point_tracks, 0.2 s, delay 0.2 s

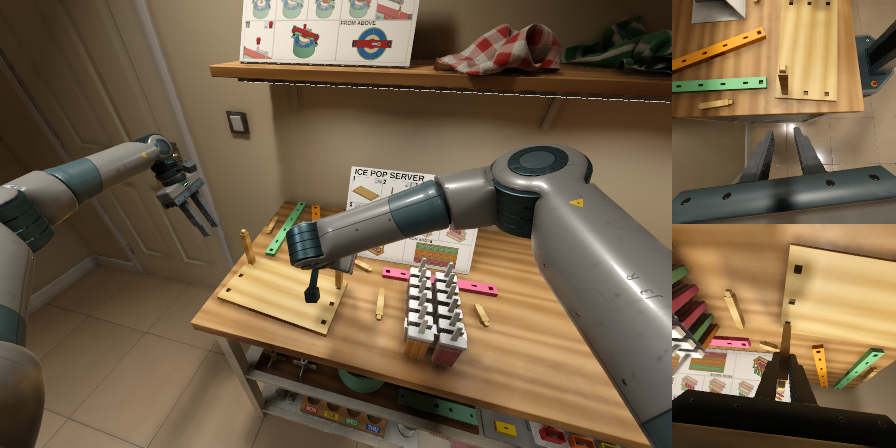R 6 109 692, 21 28 94, -94 -21 27, 17. L -393 12 801, 31 78 54, -14 60 -79, 36. Base. Head 14 37. Camera 1491, 0 -80 -61
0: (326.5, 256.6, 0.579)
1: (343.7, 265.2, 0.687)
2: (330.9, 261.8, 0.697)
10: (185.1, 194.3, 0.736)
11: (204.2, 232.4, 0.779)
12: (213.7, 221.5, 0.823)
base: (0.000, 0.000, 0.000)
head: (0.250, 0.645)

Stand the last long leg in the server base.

0: (326.0, 259.8, 0.584)
1: (340.3, 266.7, 0.694)
2: (333.3, 264.8, 0.699)
10: (185.1, 194.4, 0.736)
11: (204.3, 232.4, 0.779)
12: (213.7, 221.5, 0.823)
head: (0.250, 0.647)
